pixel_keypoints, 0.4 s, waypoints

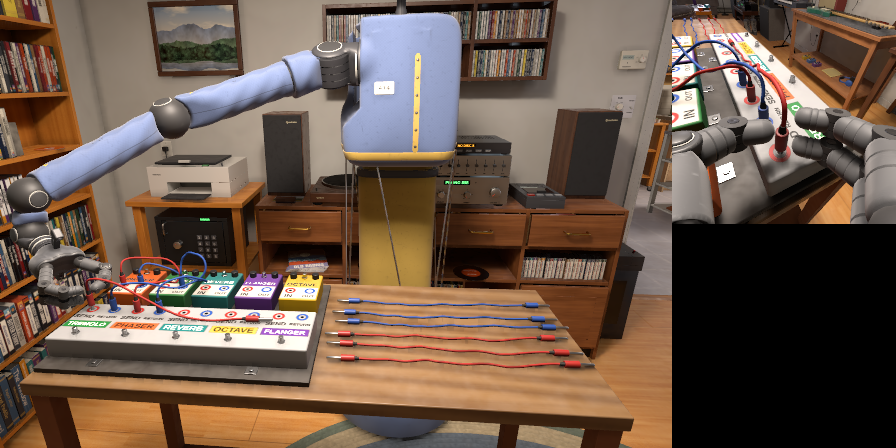R -555 157 911, 78 51 -37, -55 27 -79, 17, tips 0 -21 159, 15 19 160, -15 19 160. Base. Camera 537, -1 -95 -33

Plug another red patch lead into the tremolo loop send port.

R227553492265593499245605493t500499500i500501500m500501500 B500500500
